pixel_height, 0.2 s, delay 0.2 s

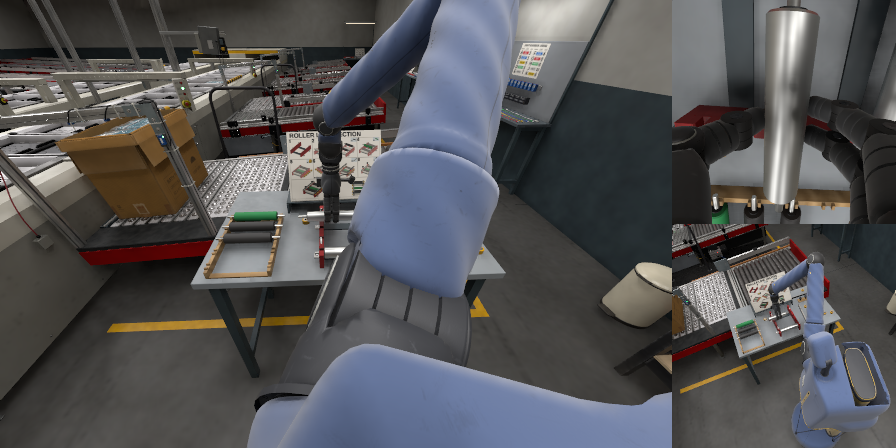R -19 537 774, 0 100 -1, 5 -1 -100, 33, tips 0 -27 175, 15 29 177, -15 29 177. Base. Head -74 37. Camera 652, 0 60 80, 100 0 0

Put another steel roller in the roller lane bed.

R345209102500500500486t500525490i500477492m500477492 B500500500 E500500
